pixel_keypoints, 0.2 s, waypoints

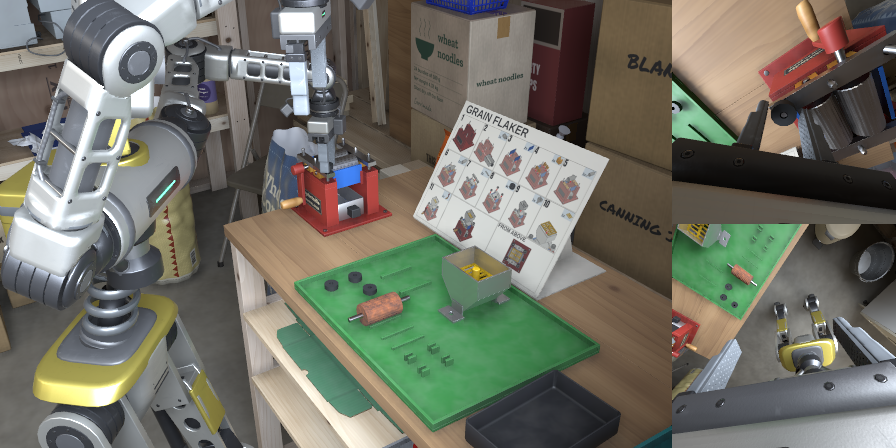R -35 -186 1000, 5 88 48, -18 48 -86, 110. L -19 -139 1632, 5 88 47, 27 -47 84, 37. Base. Camera 817, -5 -88 -48

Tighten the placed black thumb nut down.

R468171500 L488334500494401500487416500
